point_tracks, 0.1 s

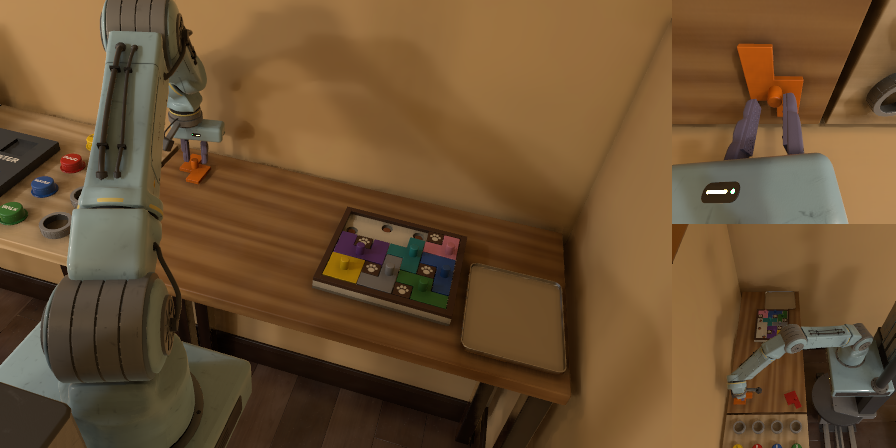R -322 -150 1204, -9 76 65, -100 -9 -3, 28. Base. Camera 726, 7 -76 -65
0: (183.7, 106.1, 1.126)
1: (199.4, 155.9, 1.204)
2: (177.7, 153.7, 1.203)
base: (0.000, 0.000, 0.000)

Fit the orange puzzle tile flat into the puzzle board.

0: (184.2, 109.8, 1.131)
1: (199.7, 159.1, 1.210)
2: (178.2, 157.0, 1.208)
